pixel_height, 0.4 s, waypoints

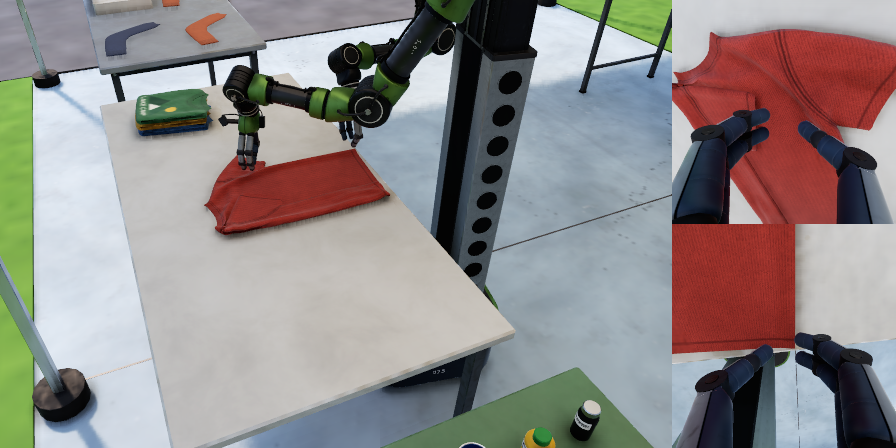R 41 849 1480, -4 100 8, -41 -9 91, 23, tips 0 -21 145, 12 20 146, -12 20 146. L -244 843 1340, -4 96 -28, 16 28 95, 31, tips 0 24 145, 12 -24 146, -12 -24 146. Base. Camera 912, 0 62 78, 100 0 0

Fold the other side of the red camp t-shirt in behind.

R350141044493501497501t500500500i500500500m500500500 L240152047527449502501t500500500i500500500m500500500 B500500500
